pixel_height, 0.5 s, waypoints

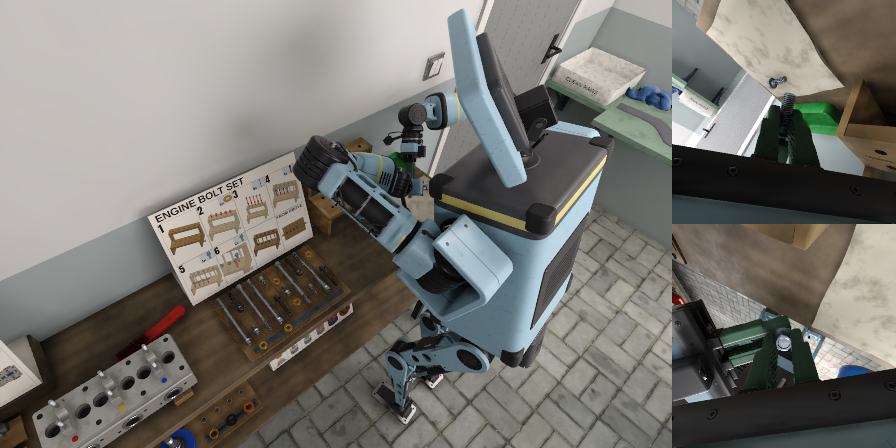R 301 857 926, 6 77 -64, 41 57 71, 16. L 302 877 905, 41 69 60, -91 31 28, 10. Base. Camera 1002, 5 76 65, 100 -7 0

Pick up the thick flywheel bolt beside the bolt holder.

R409180145500500500485 L408189133500500500515 B500500500
